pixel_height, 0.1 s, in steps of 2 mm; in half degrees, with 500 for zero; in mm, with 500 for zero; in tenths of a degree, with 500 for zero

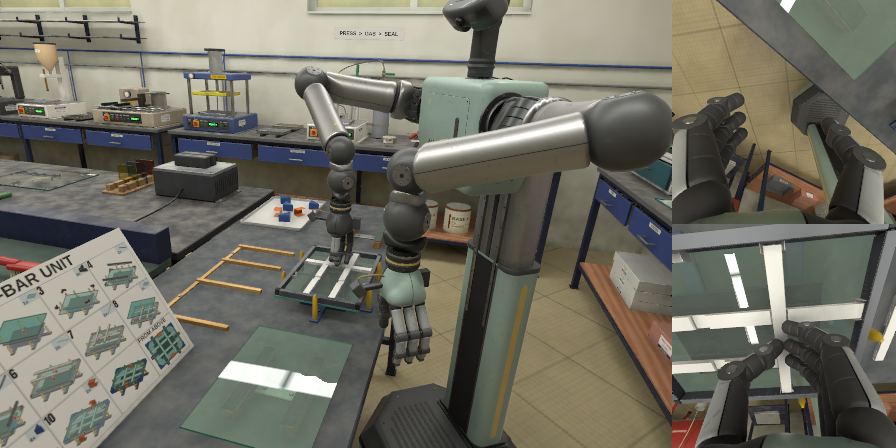R 23 521 1080, -1 100 0, 28 0 96, 0, tips 0 -9 145, 23 7 146, 0 7 146, -23 7 146. L 125 467 646, 1 100 0, -30 1 95, 89, tips 0 54 145, 23 -52 147, 0 -53 147, -23 -52 147. Base. Camera 1456, 1 36 93, 100 -3 0

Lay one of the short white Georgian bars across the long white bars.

R337258468500500500511t500494500i500507500m500507500r500507500 L395336495500500500501t500500500i500500500m500500500r500500500
